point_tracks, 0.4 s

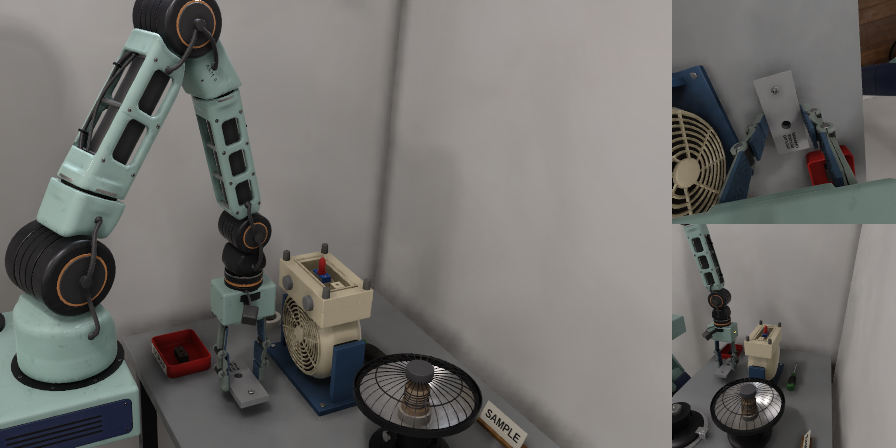R -166 261 1334, -7 91 41, -87 14 -47, 51. Base. Camera 841, 7 -91 -40
0: (241.8, 312.9, 1.285)
1: (259.1, 367.2, 1.351)
2: (221.4, 376.7, 1.317)
base: (0.000, 0.000, 0.000)

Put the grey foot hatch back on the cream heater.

0: (242.9, 280.5, 1.261)
1: (258.0, 338.0, 1.324)
2: (224.8, 345.7, 1.295)
